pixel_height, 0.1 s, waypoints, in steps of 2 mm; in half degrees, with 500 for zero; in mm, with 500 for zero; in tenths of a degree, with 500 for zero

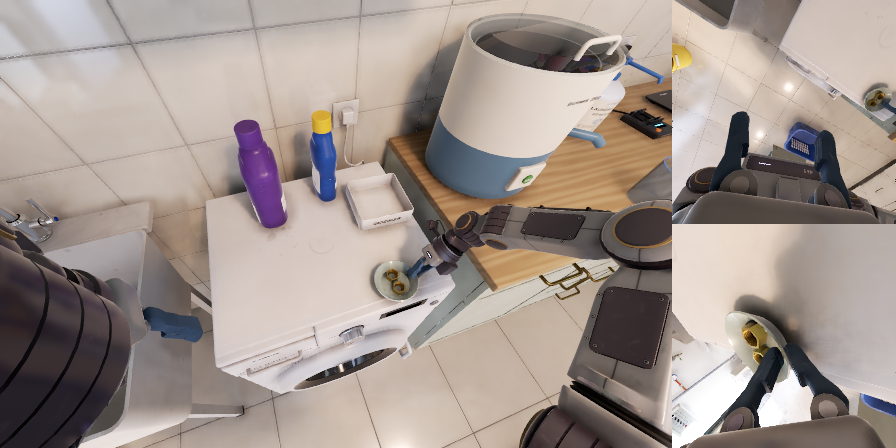R 199 613 295, -54 82 -18, 78 57 27, 3. L -179 270 46, 0 100 0, 82 0 57, 72. Base. Camera 1488, 0 81 59, 100 0 0

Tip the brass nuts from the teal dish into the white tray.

R414271440499500500497 L141355609 B500500500
